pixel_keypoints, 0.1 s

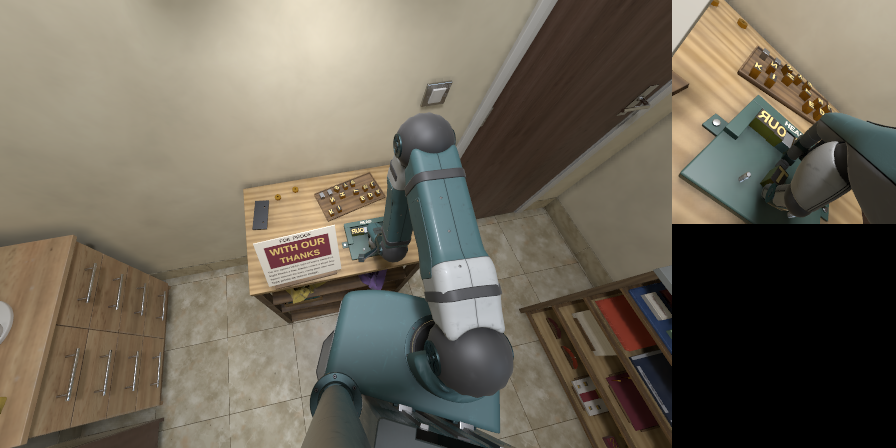R 130 68 994, 1 47 88, -14 -88 46, 8, tips 16 30 124, 16 63 125, 6 44 64. Base. Head 14 63. Camera 950, 0 -45 -89

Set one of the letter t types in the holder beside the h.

R535505500535530504534523498t500509498i501492498m500501499 B500500500 E499500
